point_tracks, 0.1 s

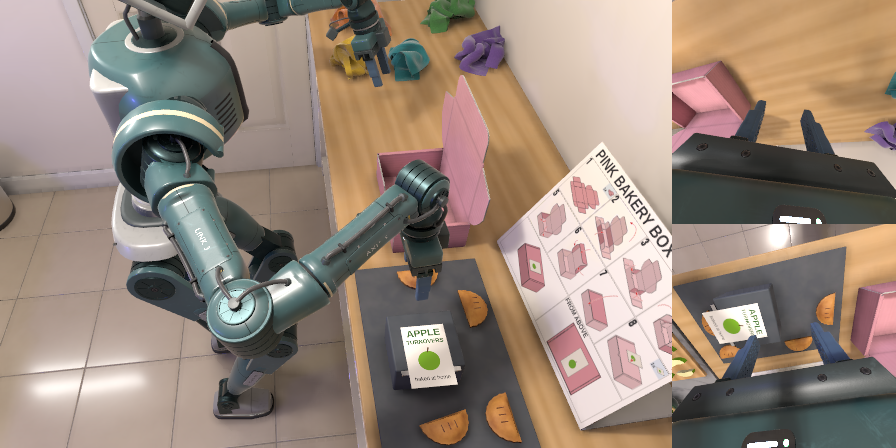R 136 85 908, 7 66 75, -14 -74 66, 72. L 112 -367 1315, 33 72 61, 38 -69 61, 50. Base. Camera 917, -3 -67 -74
0: (418.3, 226.8, 0.818)
1: (421.8, 295.3, 0.877)
2: (408.9, 252.2, 0.938)
10: (366.1, 28.3, 1.242)
11: (385.0, 66.9, 1.337)
12: (375.8, 81.7, 1.294)
base: (0.000, 0.000, 0.000)

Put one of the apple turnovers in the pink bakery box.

0: (418.3, 227.0, 0.818)
1: (421.8, 295.5, 0.877)
2: (408.9, 252.4, 0.938)
10: (366.1, 28.3, 1.242)
11: (385.0, 66.9, 1.336)
12: (375.8, 81.8, 1.293)
base: (-0.001, -0.027, -0.022)
